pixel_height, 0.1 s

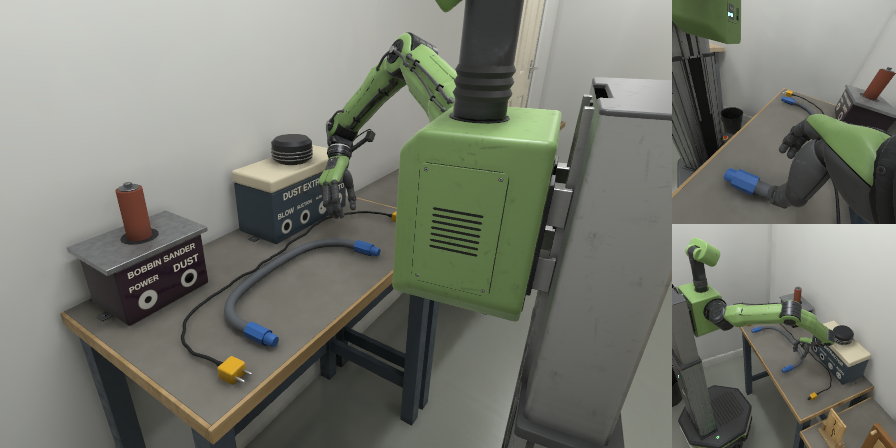R 21 445 1017, 27 94 -22, -55 -4 -83, 50, tips 15 14 124, 23 80 125, 6 80 125, -10 40 66. Base. Camera 556, 0 43 90, 100 1 0

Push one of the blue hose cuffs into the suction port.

R344215091499500500501t500500500i500500500m500500500r500500500 B500500500
